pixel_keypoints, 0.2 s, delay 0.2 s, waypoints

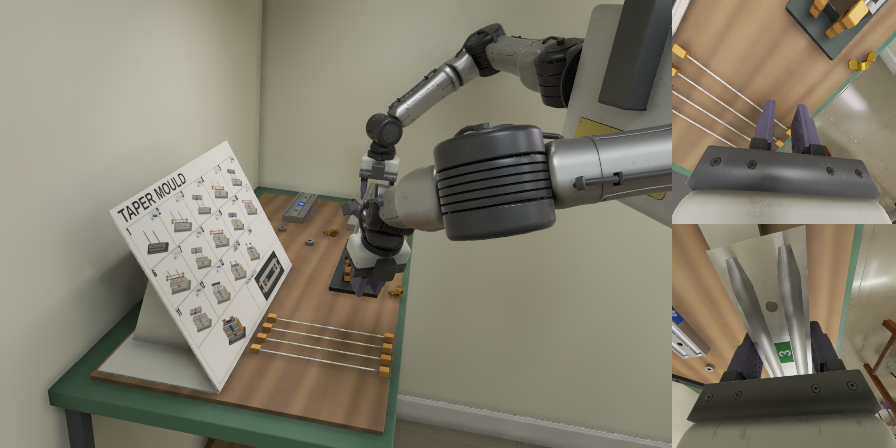R 106 -76 1376, -8 92 38, 98 14 -13, 56. L 53 105 926, -20 74 65, 93 -6 36, 23. Base. Camera 542, 8 -92 -38

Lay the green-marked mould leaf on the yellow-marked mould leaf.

R520359437503428440528433440 L565561432544632435528646417 B500500500
